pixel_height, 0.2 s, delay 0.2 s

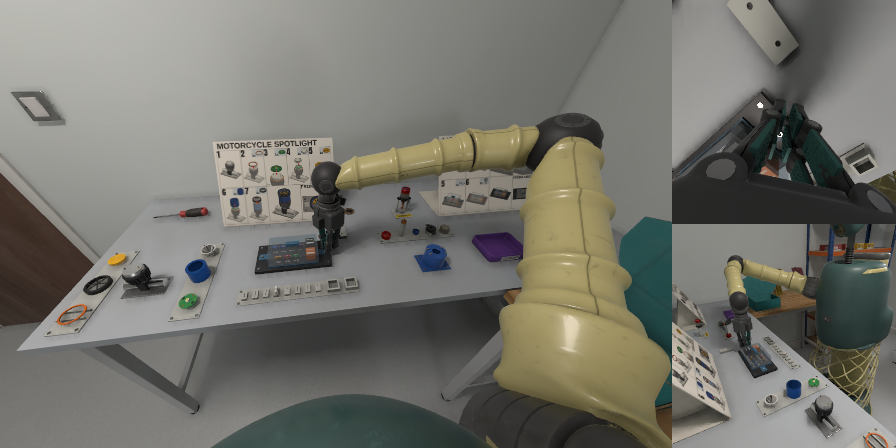R -20 501 517, 0 100 0, 65 0 -76, 8. Base. Head -20 39. Camera 534, 0 63 78, 100 0 0

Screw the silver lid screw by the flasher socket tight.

R330247033500593500492 B500500500
